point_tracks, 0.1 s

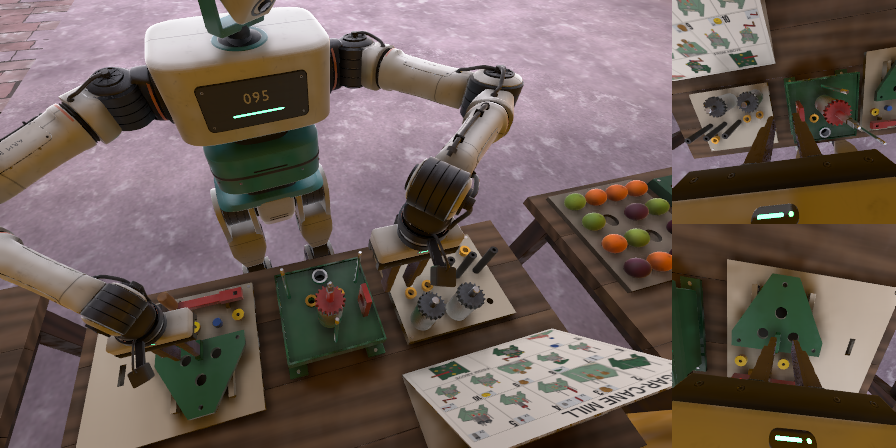R -323 274 642, -1 58 81, -97 20 -16, 28. L 116 108 565, -2 58 81, -97 20 -16, 33. Base. Camera 760, 2 -59 -81
0: (159.0, 334.8, 0.545)
1: (196.5, 347.6, 0.646)
2: (173.1, 353.6, 0.638)
10: (410.7, 247.7, 0.467)
11: (383.4, 283.4, 0.561)
12: (409.4, 277.1, 0.569)
base: (0.000, 0.000, 0.000)

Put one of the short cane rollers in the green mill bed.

0: (159.0, 334.8, 0.545)
1: (196.5, 347.6, 0.646)
2: (173.0, 353.5, 0.638)
10: (436.0, 253.2, 0.486)
11: (405.8, 286.9, 0.580)
12: (430.6, 280.7, 0.588)
